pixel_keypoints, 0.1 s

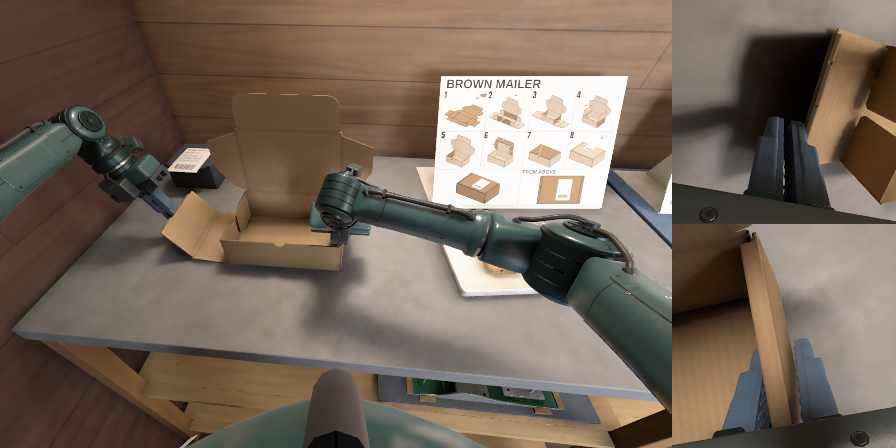R 13 17 644, 4 27 96, 100 6 -5, 18. L -345 -22 625, 41 66 63, 91 -26 -32, 4. Base. Head 0 43. Camera 476, 0 -73 -68

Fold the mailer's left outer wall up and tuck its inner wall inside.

R504493514497513513513515513 L289405463351464471335473484 B500500500
